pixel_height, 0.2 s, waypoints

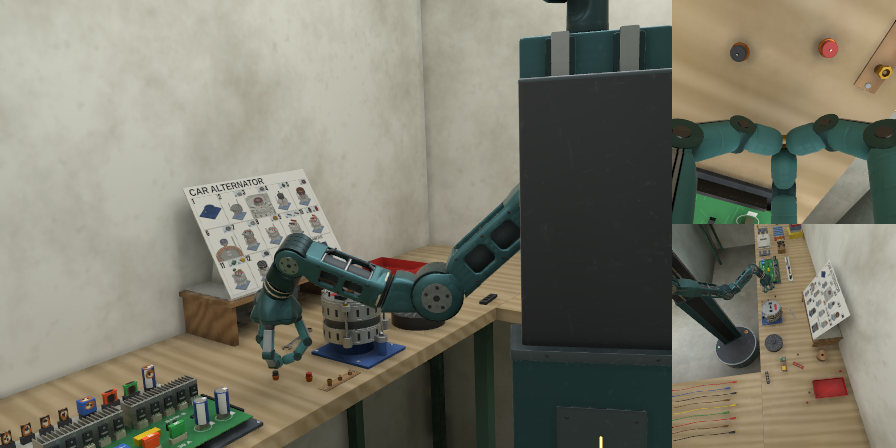R -140 496 1231, 0 100 0, 69 0 -73, 5, tips 0 -11 136, 9 5 136, -10 5 136. Base. Camera 552, -1 18 98, 100 6 0

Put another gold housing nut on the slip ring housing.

R280364056500501499495t500502499i496498498m504498497 B500500500
